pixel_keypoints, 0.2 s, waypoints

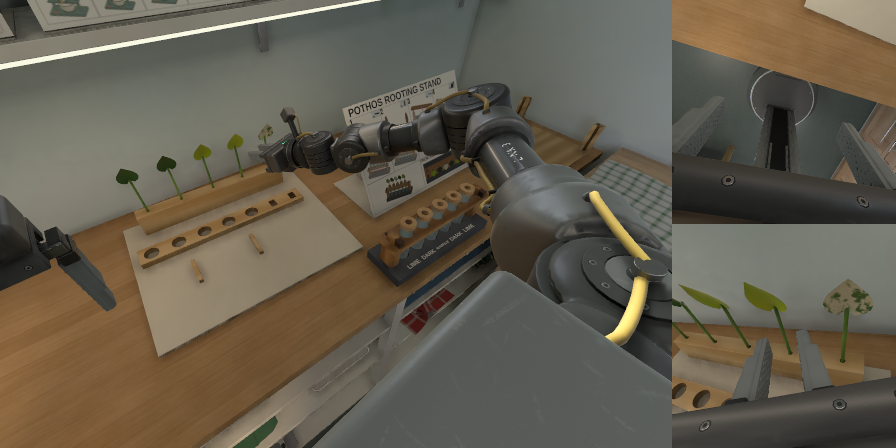R -196 -182 806, -79 -14 59, 54 -61 58, 26. L -270 97 279, 0 69 72, 77 -46 45, 110. Base. Head -40 46. Camera 1512, 0 -69 -72

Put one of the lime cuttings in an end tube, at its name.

R444400530406403526418390525 L101532502 B500500500
